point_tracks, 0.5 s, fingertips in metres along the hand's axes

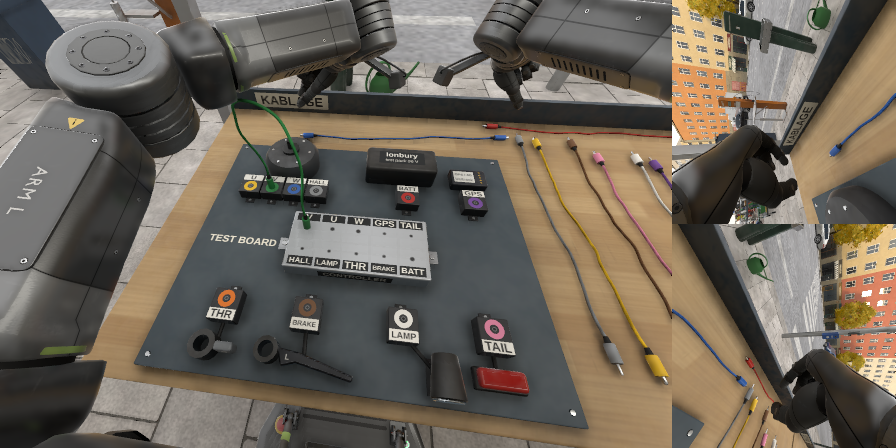R 366 -257 530, 64 50 59, 15 -83 54, 11, tips 15 29 124, 15 66 126, 6 44 75, -10 40 66, -21 39 60. L -71 -272 552, -63 44 64, 4 84 -54, 11, tips 15 -29 125, 15 -65 125, 7 -43 74, -10 -40 66, -22 -39 59. Base. Camera 420, -2 -57 -82
0: (498.4, 43.6, 0.460)
1: (516.2, 101.0, 0.522)
2: (512.9, 92.5, 0.538)
3 thumb: (0.015, 0.029, 0.124)
4 index: (0.015, 0.066, 0.126)
5 middle: (0.006, 0.044, 0.075)
6 ring: (-0.010, 0.040, 0.066)
7 little: (-0.021, 0.039, 0.060)
10: (337.6, 45.3, 0.476)
11: (301.2, 99.1, 0.544)
12: (301.6, 90.8, 0.560)
13 thumb: (0.015, -0.029, 0.125)
14 index: (0.015, -0.065, 0.125)
15 middle: (0.007, -0.043, 0.074)
16 ring: (-0.010, -0.040, 0.066)
17 little: (-0.022, -0.039, 0.059)
base: (0.000, 0.000, 0.000)

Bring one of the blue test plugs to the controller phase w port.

0: (482.2, 78.9, 0.536)
1: (508.8, 119.9, 0.587)
2: (505.8, 111.6, 0.603)
4 index: (0.014, 0.066, 0.126)
5 middle: (0.006, 0.043, 0.074)
10: (348.5, 78.4, 0.549)
11: (310.1, 118.4, 0.608)
12: (310.1, 110.2, 0.624)
13 thumb: (0.015, -0.028, 0.125)
17 little: (-0.021, -0.039, 0.059)
